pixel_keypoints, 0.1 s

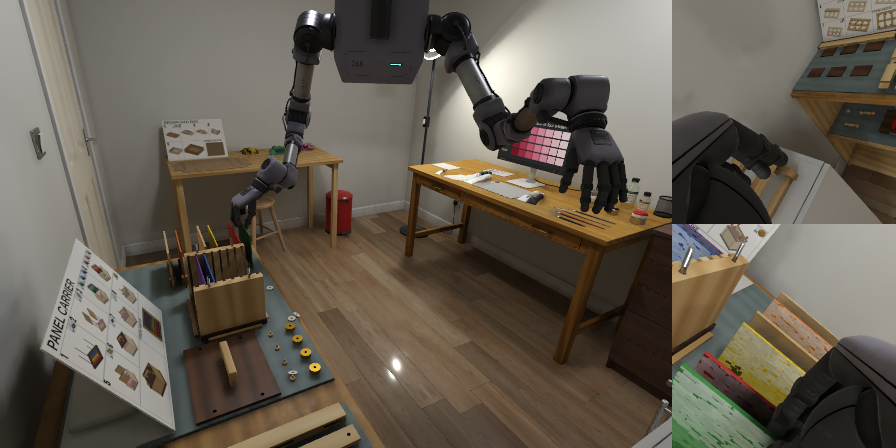R -322 7 1287, -10 93 35, -85 10 -51, 0, tips 15 41 124, 21 55 125, 5 54 125, -11 40 59, -27 38 54. L 498 -57 763, -2 92 39, 10 -39 92, 96, tips 15 12 123, 26 -105 124, 5 -106 125, -16 -106 122, -40 -102 103. Base. Camera 669, 2 -92 -39

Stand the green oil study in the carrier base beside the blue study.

R407436484409486484404487484t503520491i499488495m500491495r500501497l500501498 L755371500 B500500500
